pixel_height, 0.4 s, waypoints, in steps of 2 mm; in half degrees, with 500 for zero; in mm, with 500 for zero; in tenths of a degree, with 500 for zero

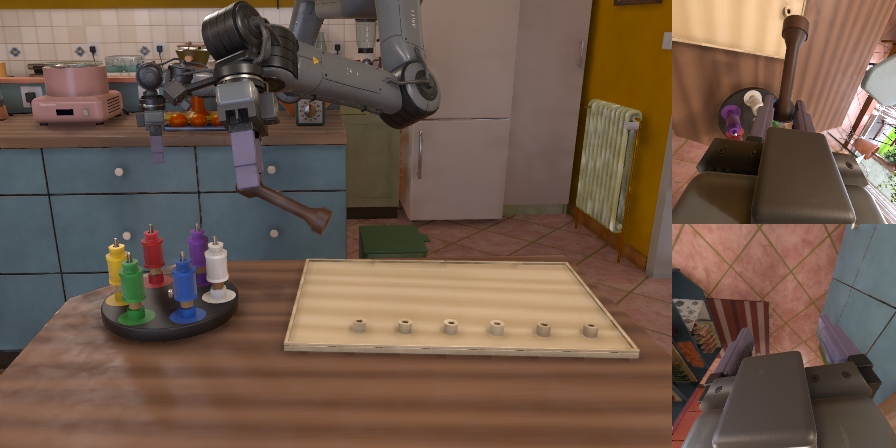R -485 339 1628, 0 100 0, -28 0 96, 94. L -113 200 779, 12 89 -43, -6 -43 -90, 30. Base. Camera 1247, 0 31 95, 100 1 0

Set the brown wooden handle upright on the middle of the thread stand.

R157154454 L204149545489480546490 B500500500
